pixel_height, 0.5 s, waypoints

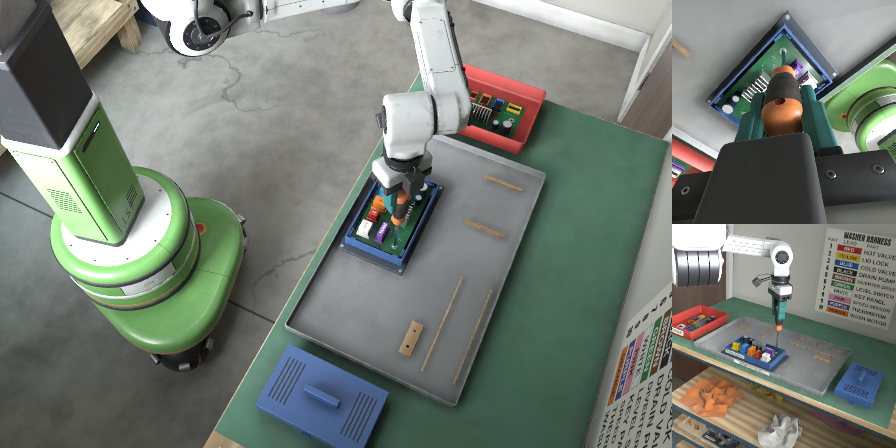R 112 986 632, 3 100 -4, -86 0 -51, 31. Base. Camera 1187, -1 86 51, 100 1 0

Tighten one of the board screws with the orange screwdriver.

R401200198501622500469 B500500500
